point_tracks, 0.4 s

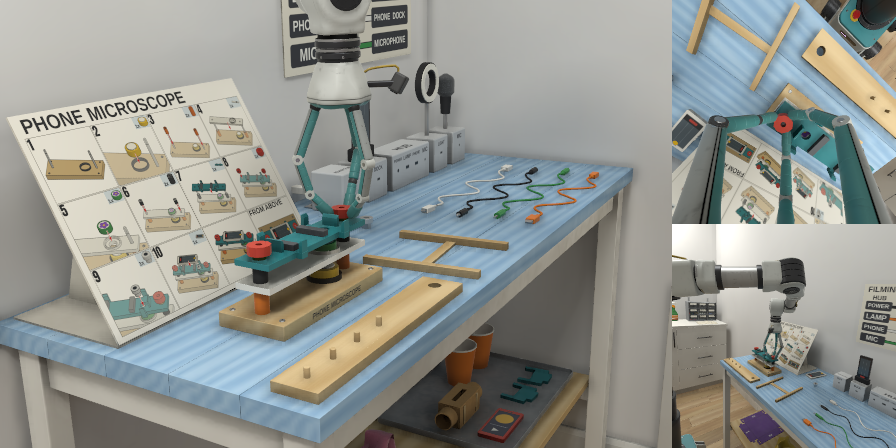R 9 -21 1169, 3 96 28, -42 27 -87, 22, tips 0 -18 198, 15 4 199, -14 12 198. Base. Camera 412, -3 -96 -28
0: (339.0, 121.7, 1.135)
1: (347.7, 203.9, 1.187)
2: (335.3, 211.6, 1.151)
3: (0.000, -0.018, 0.198)
4: (0.015, 0.004, 0.199)
5: (-0.014, 0.012, 0.198)
base: (0.000, 0.000, 0.000)

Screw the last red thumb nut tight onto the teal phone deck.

0: (338.1, 121.7, 1.136)
1: (343.6, 205.9, 1.178)
2: (337.5, 209.5, 1.161)
3: (0.000, -0.011, 0.196)
4: (0.004, 0.005, 0.196)
5: (-0.007, 0.002, 0.195)
